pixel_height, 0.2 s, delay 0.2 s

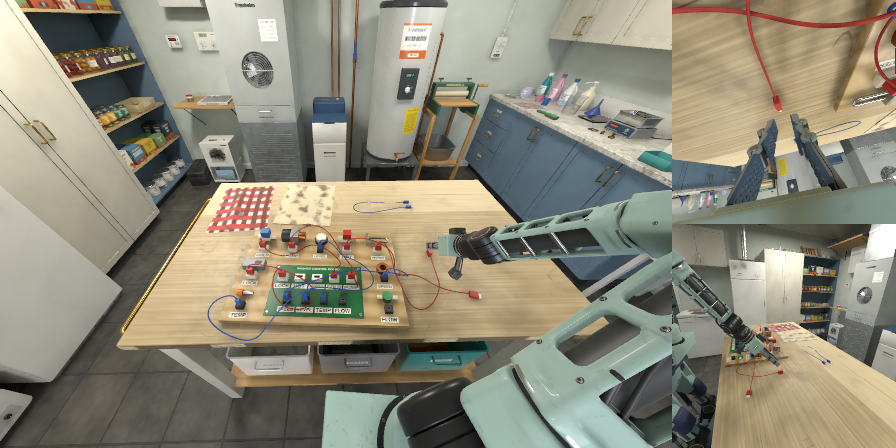R 351 592 528, 0 75 66, -100 -1 2, 26. Base. Camera 673, 0 68 74, 100 0 0

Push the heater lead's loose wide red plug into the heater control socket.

R432249047501498500500 B500500500
